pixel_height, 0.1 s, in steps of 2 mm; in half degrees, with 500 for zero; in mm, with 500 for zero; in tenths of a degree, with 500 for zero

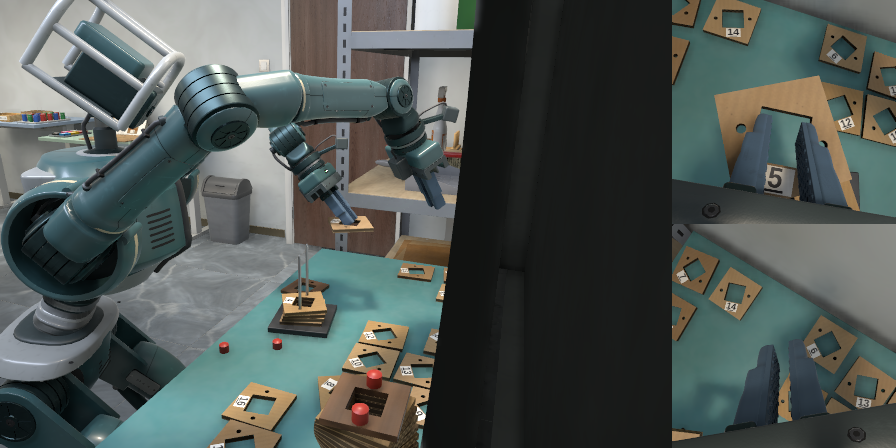R 183 226 835, 46 86 20, 41 -1 -91, 10. L 30 299 954, 62 76 -18, -28 1 -96, 20. Base. Camera 1281, 0 31 95, 100 -1 0

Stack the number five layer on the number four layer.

R434199528500500500501 L327217494500493501506 B500500500
